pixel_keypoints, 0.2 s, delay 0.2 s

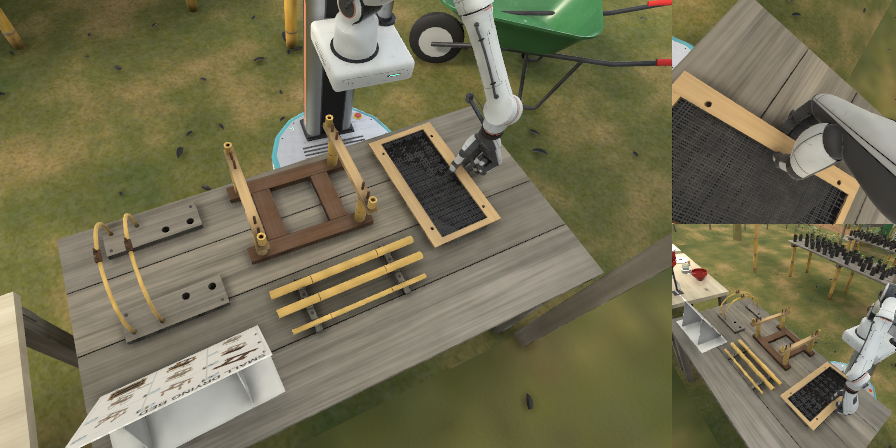R 409 -187 1455, -57 59 57, 71 0 70, 17, tips 21 50 175, 34 92 177, 9 85 177, -14 58 83, -30 58 75. Base. Camera 1189, 6 -49 -87

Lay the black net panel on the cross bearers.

R647380504618416503620417496t502521493i499489497m499490495r499502496l500501497
